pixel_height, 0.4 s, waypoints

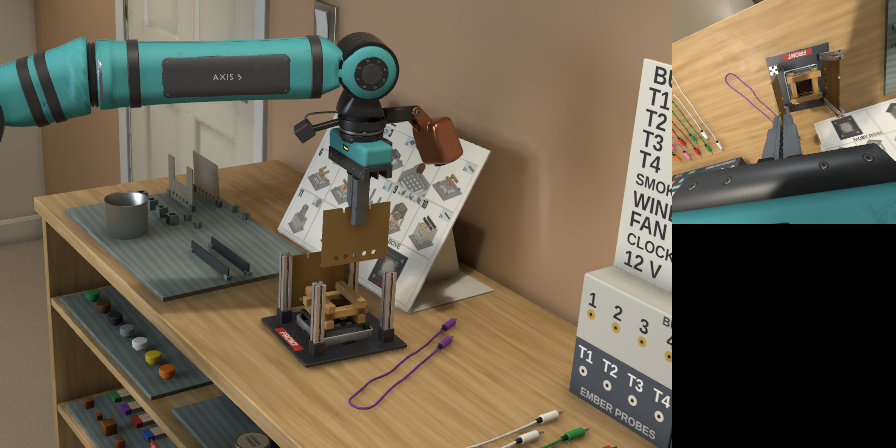R 54 570 1498, 0 100 0, -45 0 89, 2. Base. Camera 795, 2 36 93, 100 -4 0

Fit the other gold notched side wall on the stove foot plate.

R358224211500499499498 B500500500
